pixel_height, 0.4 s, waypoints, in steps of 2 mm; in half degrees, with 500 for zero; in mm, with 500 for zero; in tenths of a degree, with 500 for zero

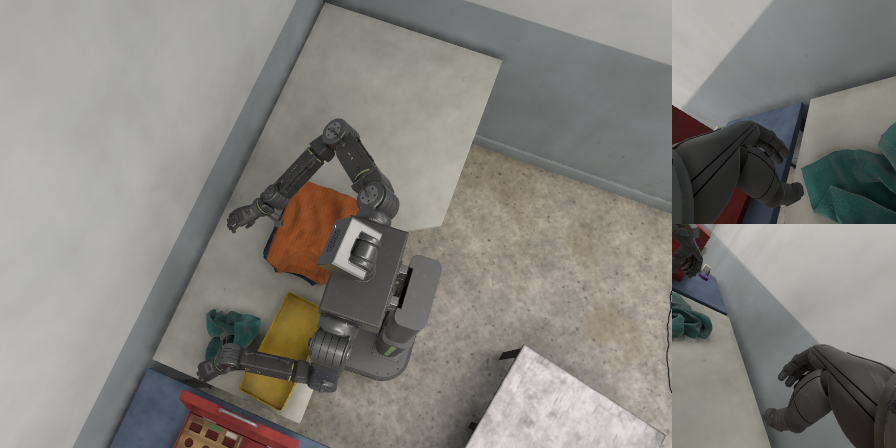R -383 1844 529, -35 93 -14, -86 -37 -34, 37, tips 12 15 104, 18 64 105, 3 64 105, -10 64 102, -24 66 91. L -474 1918 64, -4 100 1, 93 3 36, 34, tips 13 -16 104, 17 -62 105, 3 -62 105, -11 -64 102, -24 -65 92. Base. Camera 2825, -3 96 28, 100 3 0

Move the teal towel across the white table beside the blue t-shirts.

R240227491500500500501t500500500i500500500m500500500r500499500l500500500 L206371426499486495501t500500500i500500500m500500500r500501500l500500500 B500500500
